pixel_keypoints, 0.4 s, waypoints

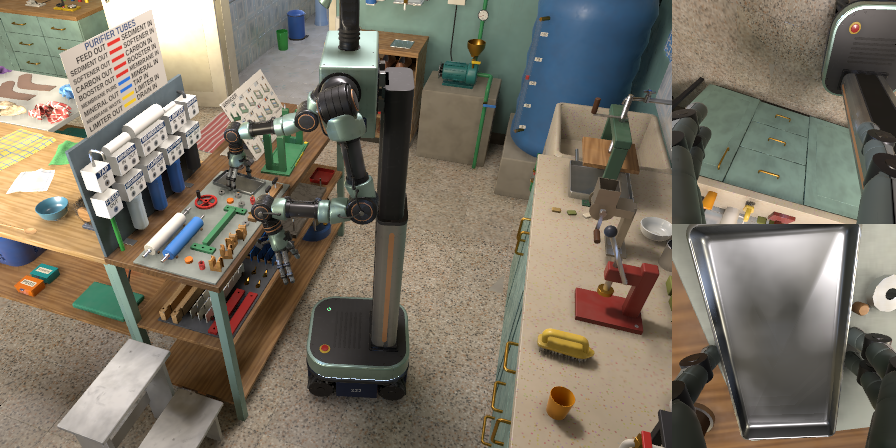R -411 -185 2272, 1 79 62, -45 55 -70, 108, tips 0 -64 146, 12 60 147, -12 60 146. L -145 145 1777, 36 83 42, 12 -49 87, 126, tips 0 75 145, 12 -74 147, -12 -74 147. Base. Camera 1293, -1 -78 -62

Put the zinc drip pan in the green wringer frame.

R401399500412426498397444503t500519503i500484502m500484502 L442519500460545500452581500 B500500500
